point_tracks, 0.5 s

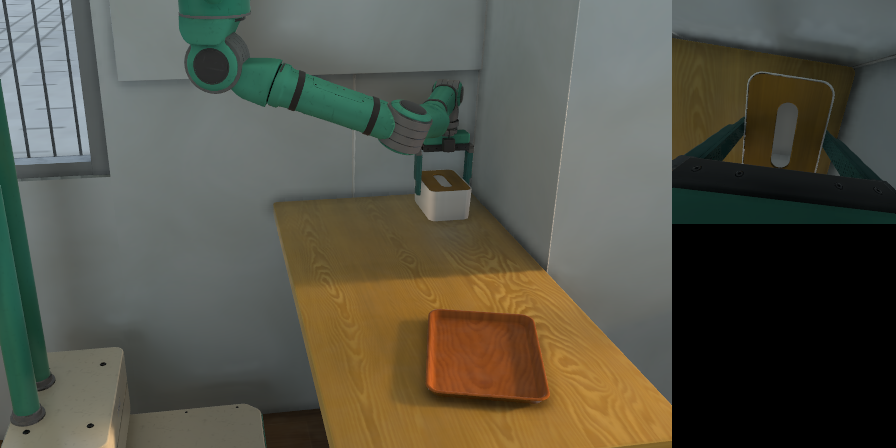R 299 -99 2157, 0 92 39, 99 -6 15, 128. Camera 804, 0 -92 -39
0: (443.3, 147.2, 2.110)
1: (415.4, 189.4, 2.145)
2: (465.9, 186.5, 2.168)

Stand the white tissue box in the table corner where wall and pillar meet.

0: (444.1, 133.2, 2.094)
1: (416.0, 175.9, 2.130)
2: (466.8, 173.1, 2.153)
